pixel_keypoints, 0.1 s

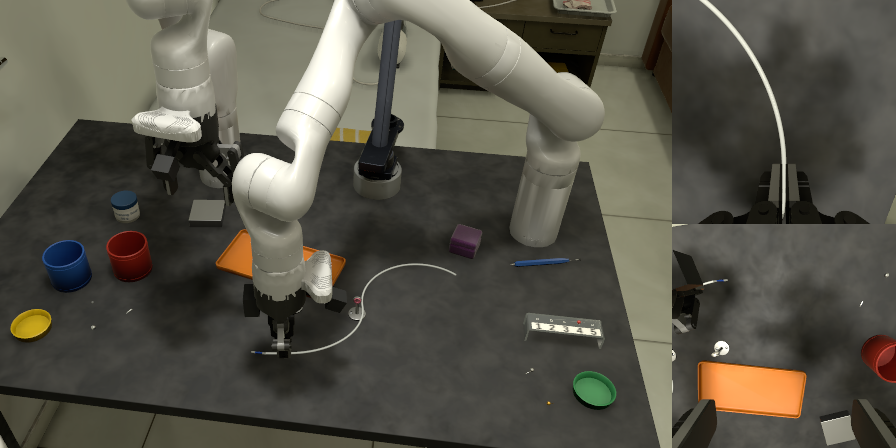R -201 -49 1006, -1 76 65, -96 -18 20, 85. L -82 187 1059, -1 76 65, 4 65 -76, 2. Camera 885, 1 -76 -65

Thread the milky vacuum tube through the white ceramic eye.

L436586489439673492440661488
